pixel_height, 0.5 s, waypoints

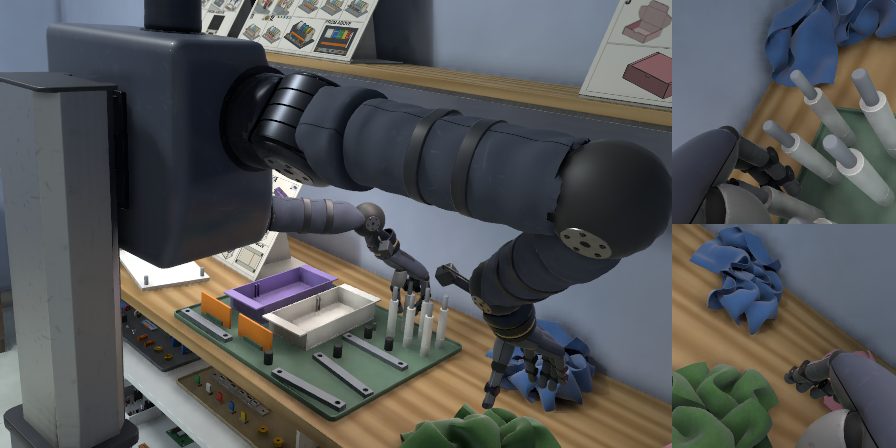R 303 501 805, 0 100 0, 78 0 62, 96, tips 15 -12 123, 21 106 124, 4 106 125, -13 107 122, -28 104 102. L 203 590 1246, 0 100 0, -99 0 -14, 17, tips 15 -30 125, 24 -62 126, 7 -63 126, -10 -40 66, -22 -40 59. Base. Camera 653, 2 31 95, 100 -8 0

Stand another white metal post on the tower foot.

R513387152 L407306063500500500483t502475491i498515496m499513495r500500495l500500497 B500500500
